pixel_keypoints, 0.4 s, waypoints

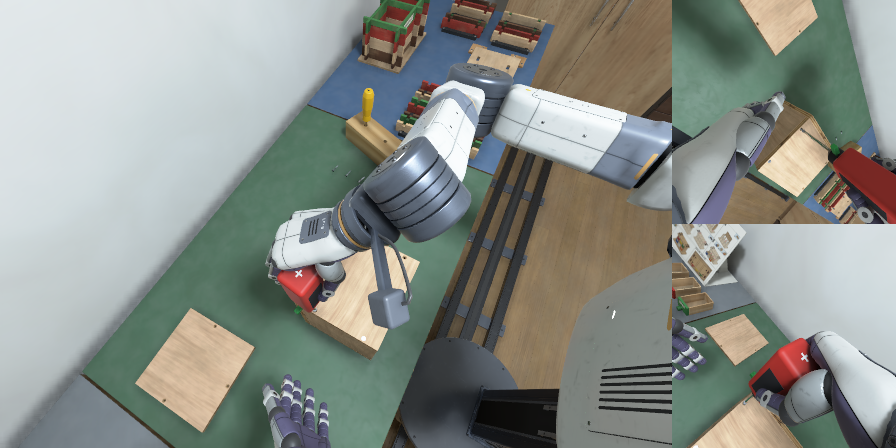R -39 79 439, -2 55 84, -99 -10 3, 31, tips 32 25 123, 18 74 125, 4 67 124, -12 65 122, -28 67 110. L -27 201 442, 31 -76 56, 39 -44 -81, 28, tips 55 -104 75, 26 -139 103, 5 -153 102, -18 -145 98, -40 -123 85. Base. Camera 773, -3 -47 -88

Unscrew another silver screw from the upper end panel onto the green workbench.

R463523529484588523459585523t489537485i502473493m501492498l500500500 L443859504485709499472712507t500500500i500495494m500500500 B500500500
